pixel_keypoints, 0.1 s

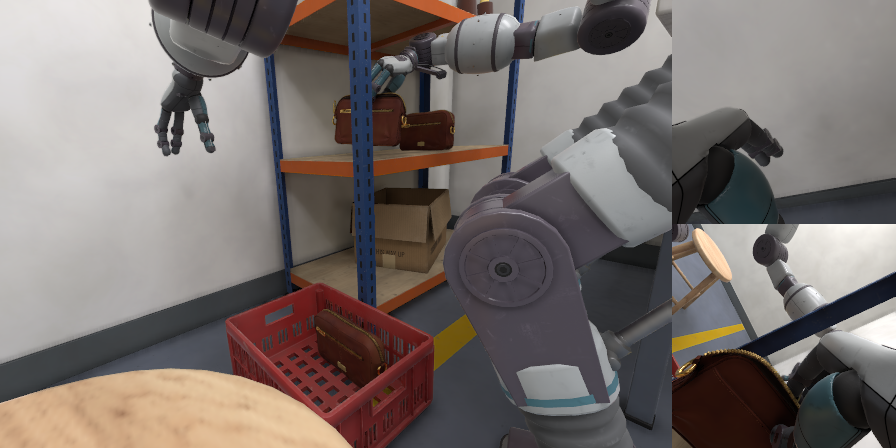R 100 -347 915, -55 80 24, -51 -9 -86, 9, tips 21 44 151, 29 73 153, 6 74 153. L -356 -188 775, 5 97 25, 87 8 -49, 119, tips 21 14 152, 30 -130 154, 6 -130 154. Camera 578, -5 -97 -25

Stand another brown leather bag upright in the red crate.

R577258479554318455553313461t502517495i500485495m500493498 L346305500
